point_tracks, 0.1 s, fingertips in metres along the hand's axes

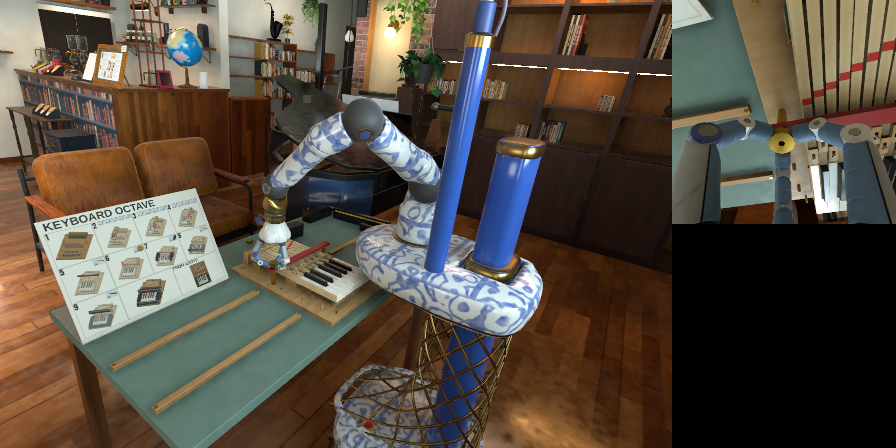R -186 126 1151, -7 92 39, 98 -1 21, 23, tips 0 -22 133, 15 9 133, -17 8 133. Base. Camera 650, 8 -92 -38
0: (274.1, 228.4, 1.104)
1: (266.5, 264.7, 1.146)
2: (280.8, 264.2, 1.155)
3 thumb: (0.000, -0.022, 0.133)
4 index: (0.015, 0.009, 0.133)
5 middle: (-0.017, 0.008, 0.133)
base: (0.000, 0.000, 0.000)

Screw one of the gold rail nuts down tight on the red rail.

0: (273.7, 228.1, 1.104)
1: (266.1, 265.9, 1.138)
2: (279.9, 262.5, 1.163)
3 thumb: (0.000, -0.024, 0.132)
4 index: (0.017, 0.009, 0.132)
5 middle: (-0.018, 0.009, 0.132)
